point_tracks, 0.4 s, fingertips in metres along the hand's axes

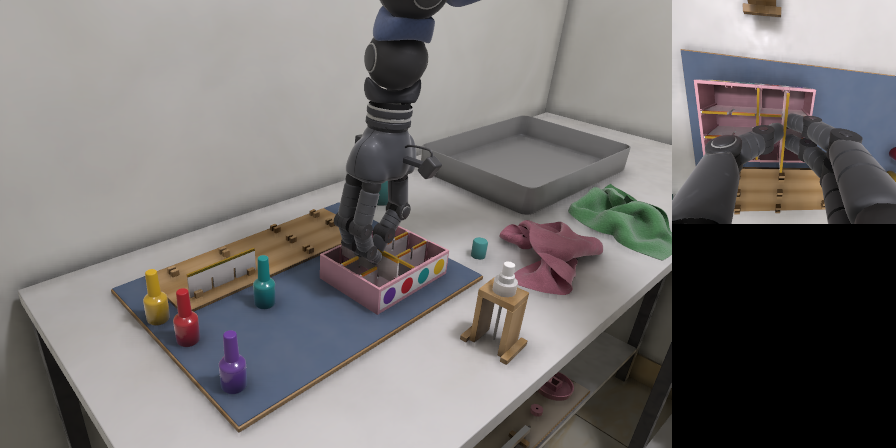R 53 31 795, -9 90 42, -71 24 -66, 0, tips 0 -11 176, 15 10 177, -15 10 178. Camera 486, 3 -88 -48
0: (381.4, 166.0, 0.744)
1: (376.0, 242.2, 0.801)
2: (366.8, 245.9, 0.788)
3 thumb: (0.000, -0.011, 0.176)
4 index: (0.015, 0.010, 0.177)
5 middle: (-0.015, 0.010, 0.178)

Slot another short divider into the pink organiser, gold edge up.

0: (381.1, 171.9, 0.749)
1: (375.6, 247.4, 0.806)
2: (366.5, 251.1, 0.792)
3 thumb: (0.000, 0.000, 0.171)
4 index: (0.015, 0.002, 0.174)
5 middle: (-0.015, 0.001, 0.174)
